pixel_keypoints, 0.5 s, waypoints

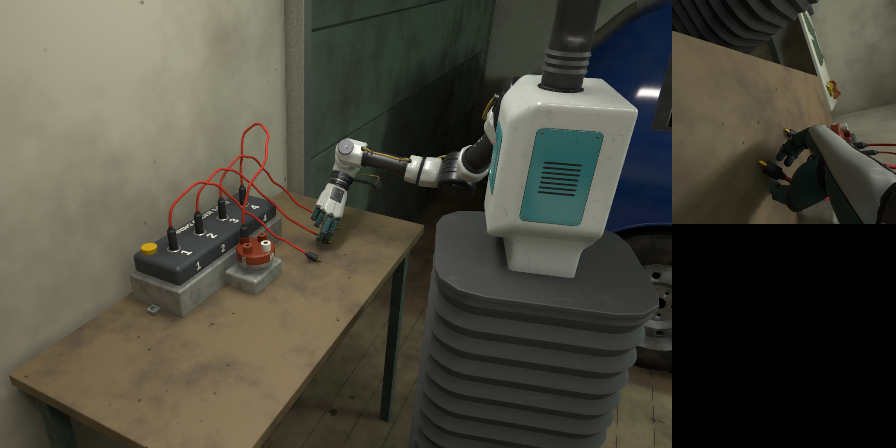R -37 28 1473, -42 79 44, -4 47 -88, 29, tips 15 25 124, 24 69 126, 6 69 125, -10 40 66, -21 39 60. Base. Camera 1567, 3 -88 -47

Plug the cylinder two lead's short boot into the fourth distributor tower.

R504465502486511499484521505t500503500i500497500m500498500r500500500l500500500 B500500500
